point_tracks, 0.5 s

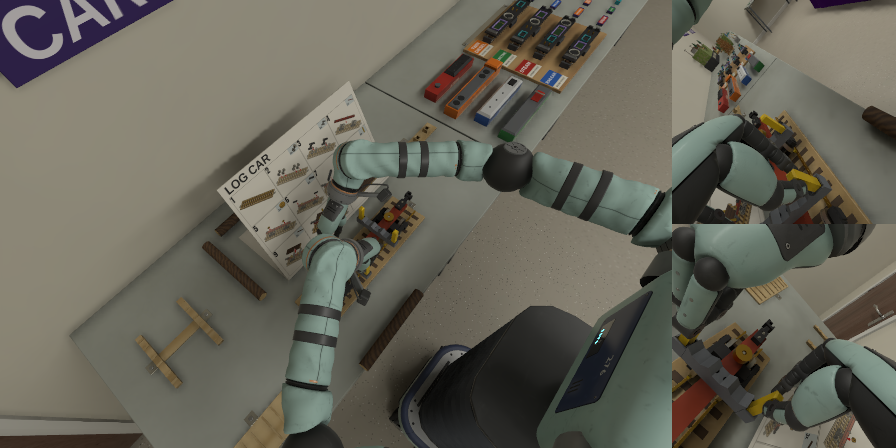R -7 34 825, 4 49 87, -65 68 -35, 0, tips 13 29 104, 13 47 105, 5 37 61. L 69 88 789, 4 49 87, -65 67 -35, 2, tips 13 -26 105, 14 -44 105, 5 -37 62. Base. Camera 1711, -4 -49 -87
0: (329.1, 210.2, 0.720)
1: (334.8, 234.7, 0.828)
2: (329.1, 240.8, 0.821)
3: (0.013, 0.029, 0.104)
4: (0.013, 0.047, 0.105)
5: (0.005, 0.037, 0.061)
10: (368.5, 238.6, 0.685)
11: (363.2, 267.1, 0.785)
12: (369.5, 259.8, 0.793)
13: (0.013, -0.026, 0.105)
14: (0.014, -0.044, 0.105)
15: (0.005, -0.037, 0.062)
base: (0.000, 0.000, 0.000)

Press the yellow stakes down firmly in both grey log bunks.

0: (328.2, 210.9, 0.720)
1: (334.1, 235.4, 0.827)
2: (328.4, 241.5, 0.820)
3: (0.014, 0.042, 0.100)
4: (0.015, 0.035, 0.100)
5: (0.005, 0.037, 0.056)
10: (369.5, 237.1, 0.686)
11: (364.3, 265.4, 0.787)
12: (370.0, 258.8, 0.794)
13: (0.014, -0.039, 0.100)
14: (0.016, -0.032, 0.100)
15: (0.005, -0.037, 0.056)
